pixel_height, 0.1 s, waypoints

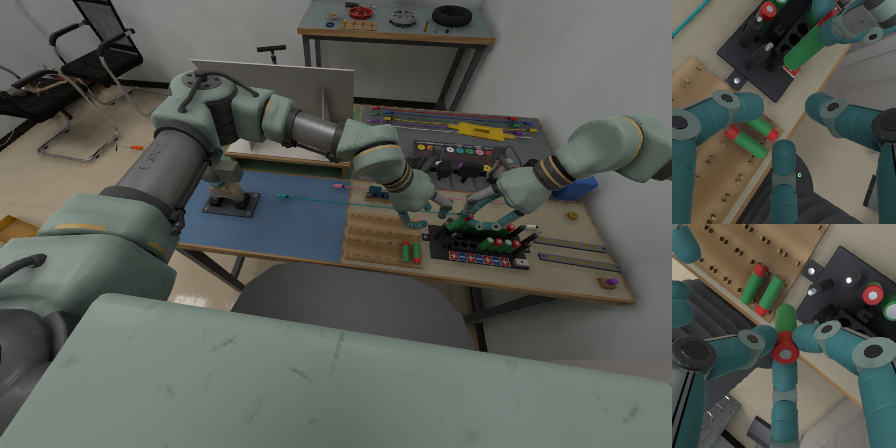R 316 445 289, -43 90 4, 89 43 -13, 12, tips 0 -13 146, 13 8 146, -12 8 146. L 220 441 290, 65 76 -3, 69 -61 -38, 33, tips 0 25 147, 21 -12 147, -21 -12 146. Base. Camera 613, 0 86 51, 100 0 0

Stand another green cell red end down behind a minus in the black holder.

R490227128495500451488t500516492i481489487m517489489 L423226137467433526501t500500500i500500500m500501500 B500500500
